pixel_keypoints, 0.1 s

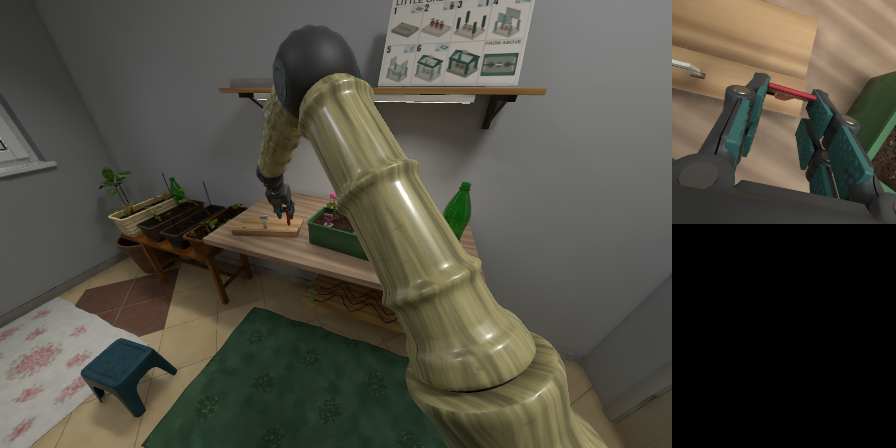R -211 -50 945, 4 54 84, 100 5 -8, 37. Base. Head -28 31. Camera 578, 0 -86 -52

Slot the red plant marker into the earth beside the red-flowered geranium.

R447443460450472464460473464 B500500500 E501500
